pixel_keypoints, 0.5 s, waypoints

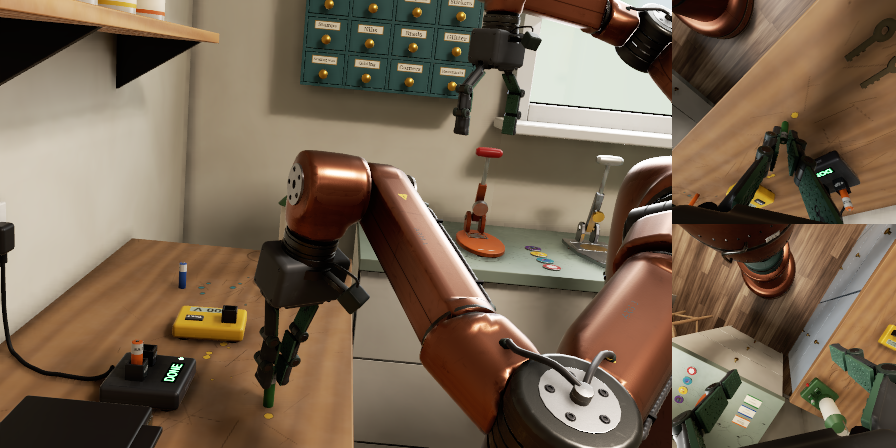R 271 -162 1265, -9 97 22, -72 9 -69, 138. L -79 186 894, -25 86 45, -82 5 -56, 13. Camera 444, 9 -97 -22

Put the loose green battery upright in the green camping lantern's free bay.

R657265500 L465546531438661533451658525
